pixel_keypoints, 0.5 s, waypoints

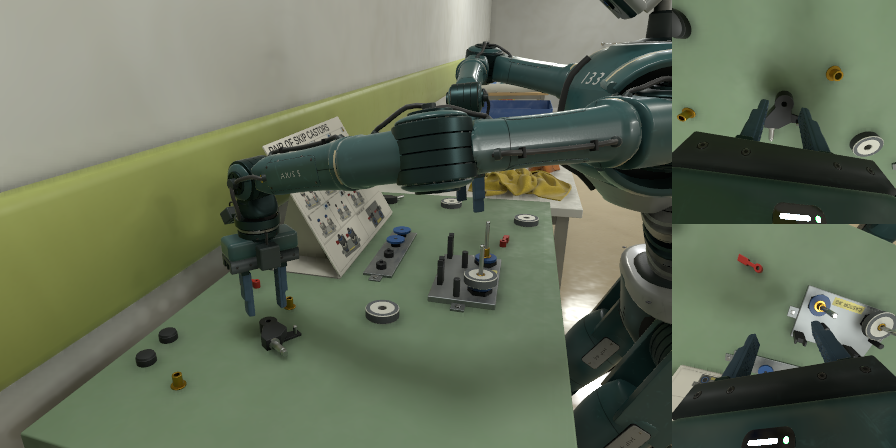R 280 -49 1038, 13 93 34, 17 32 -93, 73. L -114 129 806, 4 94 33, 88 -19 43, 43. Base. Camera 1290, -4 -94 -34

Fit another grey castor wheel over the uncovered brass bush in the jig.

R620372674614437662628451675 L423513500 B500500500
